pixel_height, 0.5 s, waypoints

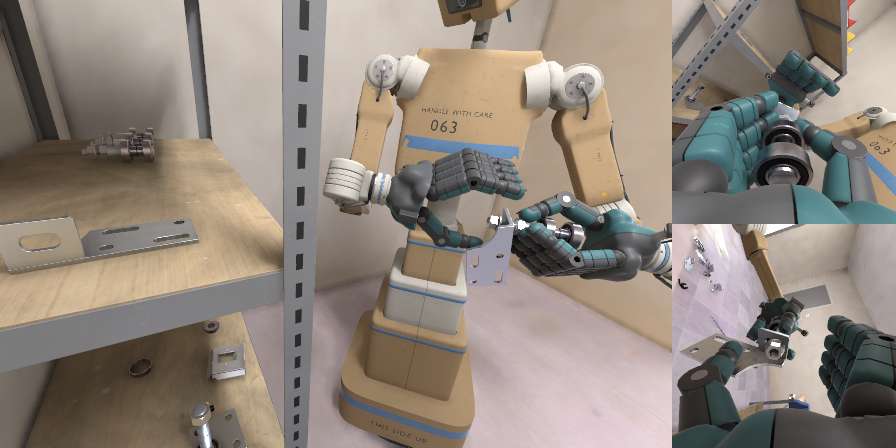R 284 183 511, 97 9 -21, 3 -97 -26, 122, tips 0 -77 181, 43 71 184, 14 71 184, -14 71 184, -43 71 184. L 362 203 491, -97 -8 22, 21 -75 63, 17, tips 0 25 177, 43 -18 183, 14 -18 183, -14 -18 183, -43 -18 183. Camera 648, 3 40 91, 100 -7 0

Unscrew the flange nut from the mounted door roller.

R481218452508501499460t500520499i500478500m500478500r500478500l500478500 L530227446467496508485t500488496i500510497m500510497r500510497l500510497
